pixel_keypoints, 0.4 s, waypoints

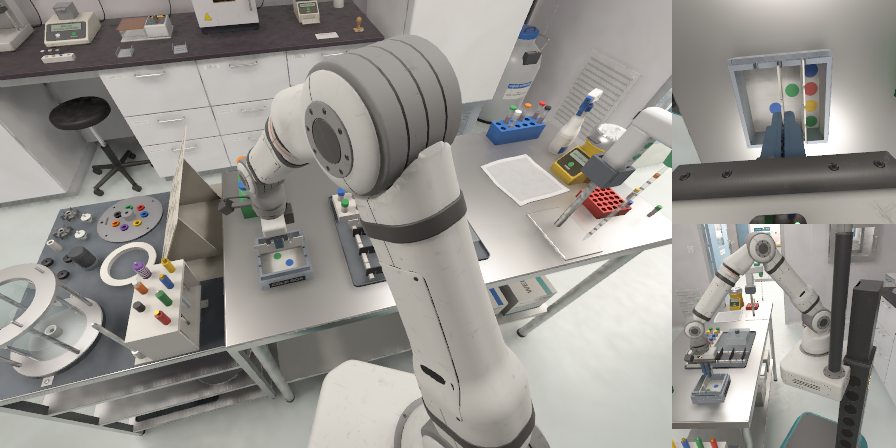R -139 44 739, 0 63 78, -26 -75 61, 1. Base. Head 13 51. Camera 700, 0 -63 -78

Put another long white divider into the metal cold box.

R436485524444536524444529518 B500500500 E498499
